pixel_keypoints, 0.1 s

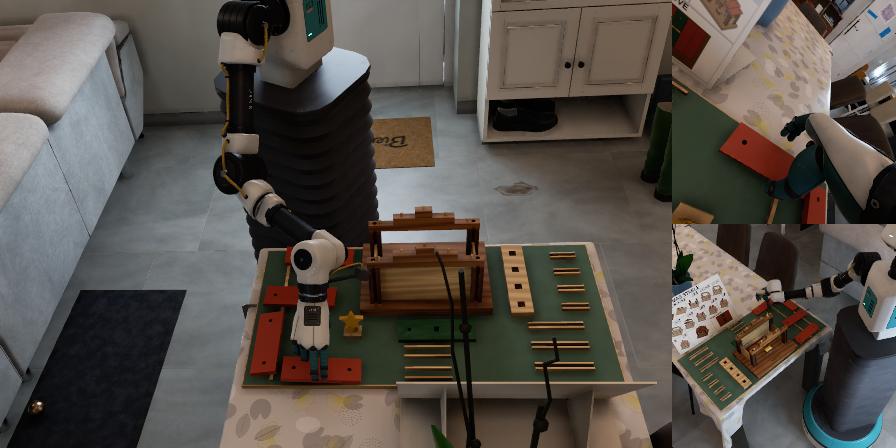R -32 283 1489, 4 75 66, -6 67 -74, 72, tips 15 3 124, 24 90 125, 7 90 125, -10 40 66, -21 39 60. Base. Camera 1254, -9 -75 -66

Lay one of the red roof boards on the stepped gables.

R481645502485673503482729500t501500500i500500500m500500500r500500500l500500500
